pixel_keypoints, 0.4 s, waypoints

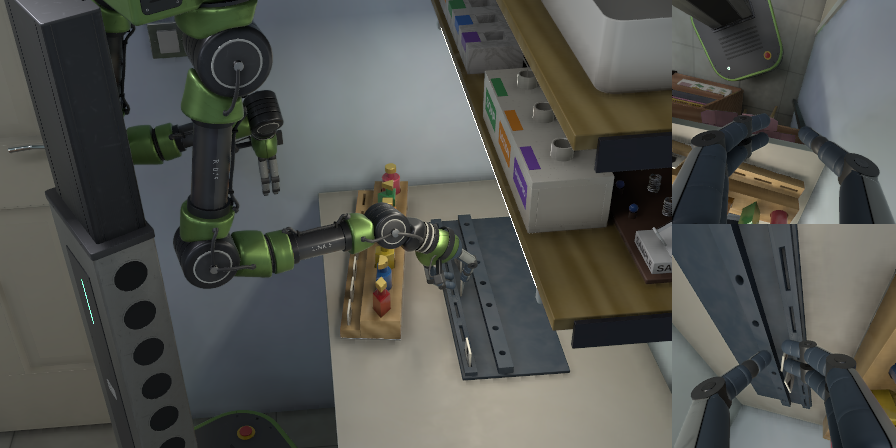R 239 112 1879, 35 57 74, -93 26 24, 12, tips 0 -23 146, 12 6 146, -12 6 145. L -156 -95 2142, 5 81 58, -20 -56 81, 31, tips 0 25 146, 12 -23 147, -12 -24 147. Base. Camera 2108, -5 -81 -59

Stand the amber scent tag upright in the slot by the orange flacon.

R600537496622582497610587496t500500500i500500499m500500499 L427373495431429497434450494t500500500i500500500m500500500 B452419499
